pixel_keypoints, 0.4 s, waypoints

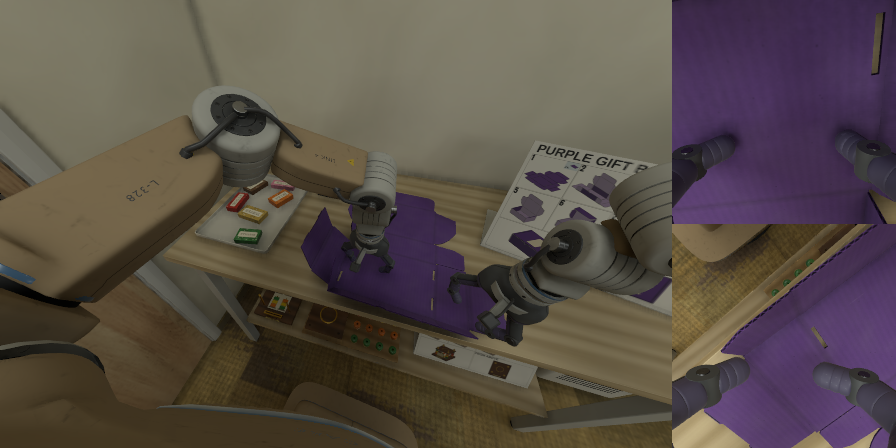R 252 169 431, -11 57 81, -53 -73 44, 39, tips 0 -30 138, 0 26 137. L 84 107 604, 7 58 81, -90 -31 31, 65, tips 0 42 142, 0 -40 142. Base. Head 19 45. Camera 518, 0 -71 -71

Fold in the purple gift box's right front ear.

R677609490642671472613611501t500493500i500511501 L531528518513552517546571513t500500501i500497503 B500500500 E499500
